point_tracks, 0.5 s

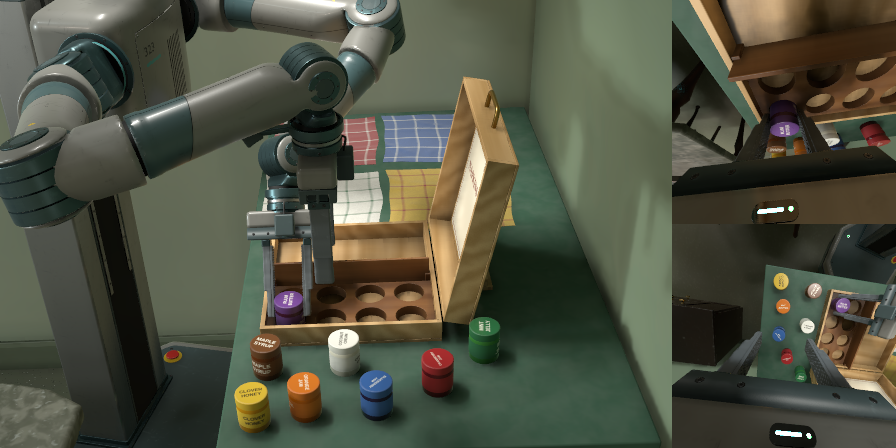R -15 42 1213, 5 85 52, 1 -53 85, 80. L -78 143 1500, 4 100 -3, 100 -4 -4, 48. Base. Camera 1751, -5 -85 -52
0: (318.6, 176.8, 1.150)
1: (323.4, 275.3, 1.171)
2: (325.0, 234.4, 1.256)
10: (286.1, 236.8, 1.503)
11: (308.6, 307.4, 1.498)
12: (268.5, 308.8, 1.501)
base: (0.000, 0.000, 0.000)

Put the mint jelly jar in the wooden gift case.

0: (318.5, 176.8, 1.150)
1: (323.3, 275.4, 1.170)
2: (324.9, 234.5, 1.255)
10: (285.7, 230.8, 1.501)
11: (312.7, 301.4, 1.496)
12: (263.6, 303.0, 1.499)
